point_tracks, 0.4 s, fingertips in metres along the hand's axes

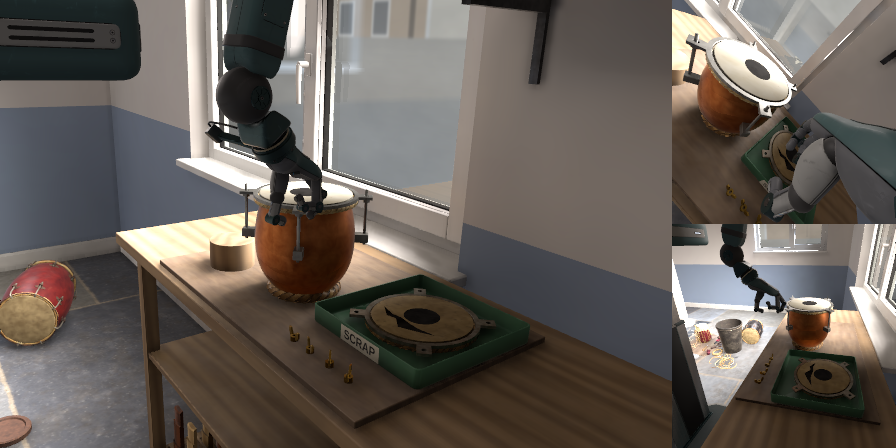R -63 -1 923, -4 95 30, 70 -18 69, 29, tips 16 16 108, 16 78 109, 6 44 74. Camera 1274, 4 -95 -30
0: (297.2, 148.7, 0.888)
1: (284.0, 225.3, 0.906)
2: (306.9, 219.8, 0.940)
3 thumb: (0.016, 0.016, 0.108)
4 index: (0.016, 0.078, 0.109)
5 middle: (0.006, 0.044, 0.074)

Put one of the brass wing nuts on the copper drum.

0: (296.4, 212.1, 0.912)
1: (286.4, 284.5, 0.935)
2: (303.4, 278.8, 0.961)
3 thumb: (0.016, 0.023, 0.106)
4 index: (0.017, 0.067, 0.108)
5 middle: (0.007, 0.044, 0.074)
